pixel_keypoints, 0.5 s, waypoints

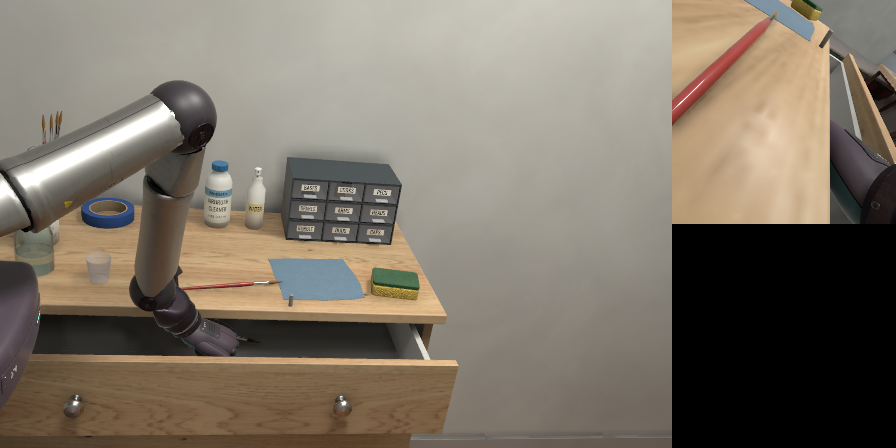R -231 276 1313, -15 82 56, 98 6 18, 0, tips 15 38 125, 16 58 126, 6 44 65, -10 42 58, -21 41 52. Camera 1513, 13 -90 -41

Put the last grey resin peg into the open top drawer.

R385582454372658456391659458t500488499i499510499m500497505r500499504l500500503
